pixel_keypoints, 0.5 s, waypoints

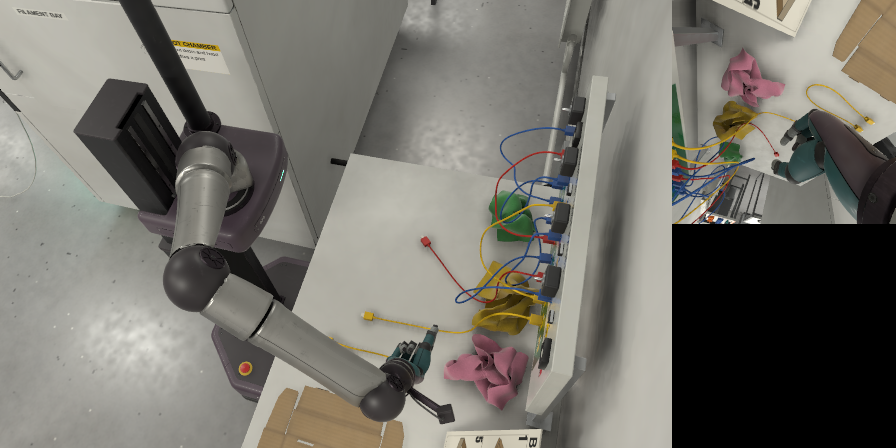R 189 223 1106, 50 -66 56, -1 65 76, 14, tips 15 27 125, 15 67 125, 7 43 74, -10 40 66, -21 39 60. Base. Camera 1276, -14 -50 -85

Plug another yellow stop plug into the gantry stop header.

R555742511557659536562678531t500500500i500500500m499500499r500500499l500500500 B500500500
